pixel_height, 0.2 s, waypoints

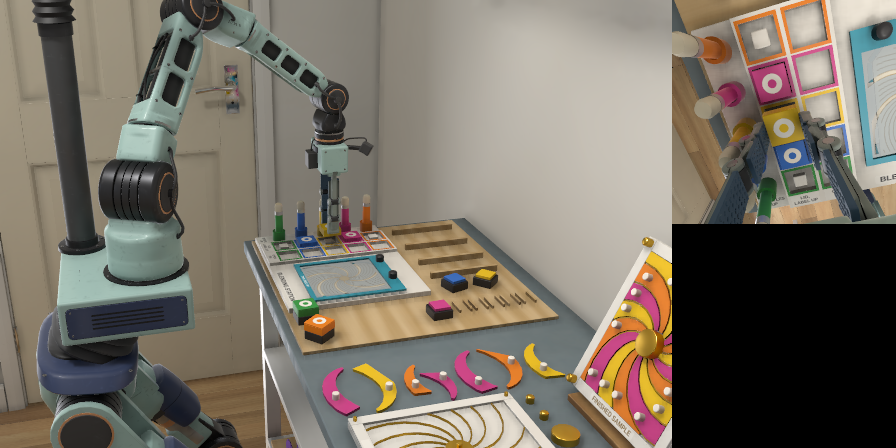R -15 669 1710, 0 100 0, 27 0 -96, 40. Base. Camera 747, 0 37 93, 100 0 0

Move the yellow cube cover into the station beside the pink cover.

R328225063500500501497 B500500500
